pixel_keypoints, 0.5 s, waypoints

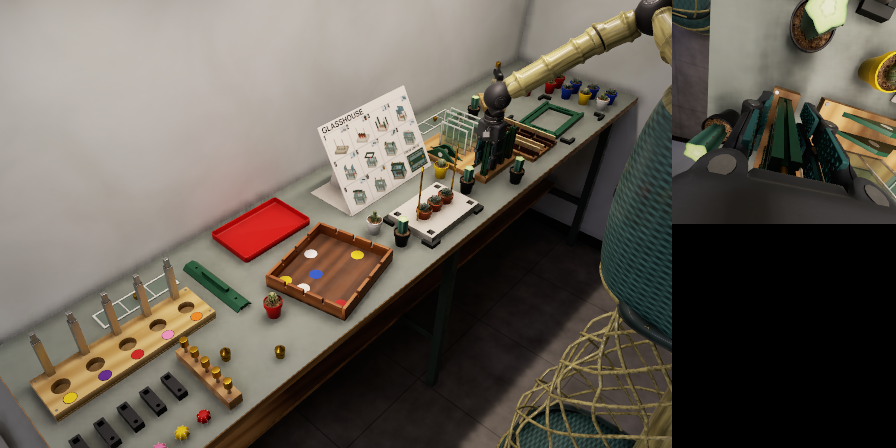R 511 -220 1973, 1 79 62, -72 -42 55, 38. Base. Camera 1134, 0 -79 -62

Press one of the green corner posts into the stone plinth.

R654358502651407508646404497 B500500500
